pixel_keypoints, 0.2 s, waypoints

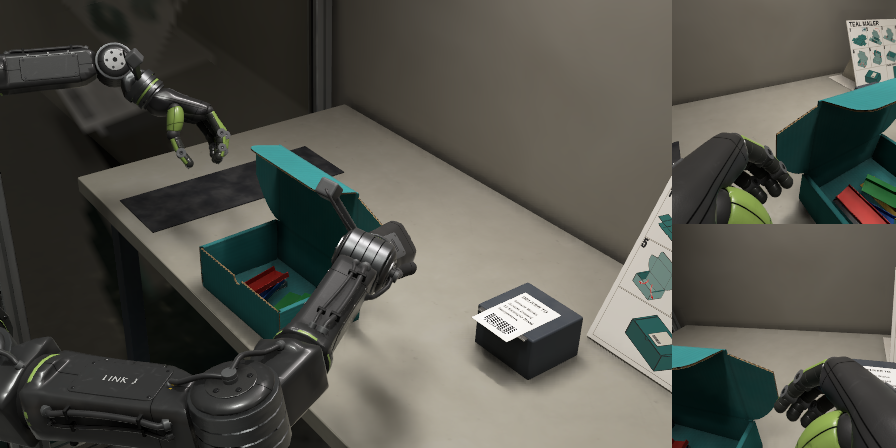R 35 47 1422, -38 29 88, 79 -39 47, 36, tips 15 21 124, 21 72 125, 4 72 125, -12 73 122, -28 75 109. L -229 -115 1720, 28 96 -10, -92 23 -32, 37, tips 15 -21 124, 21 -73 125, 4 -73 125, -12 -73 121, -27 -75 109. Base. Camera 960, 1 -86 -50

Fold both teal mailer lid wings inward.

R592511519534545517560526516t500500500i500499500m500500500r500501500l500500500 L362299518374393508405378514t500500500i500500500m500499499r500500500l500500500 B500500500
